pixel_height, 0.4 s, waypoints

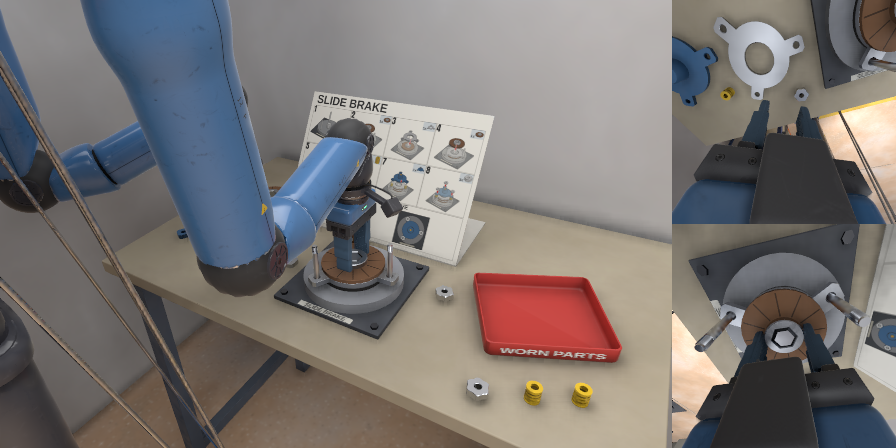R 9 517 738, 0 100 0, 52 0 85, 54. L -193 454 784, 0 100 0, 47 0 -88, 41. Base. Camera 586, -2 52 85, 100 4 0

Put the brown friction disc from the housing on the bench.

R352243093500500500490 L243217132 B500500500
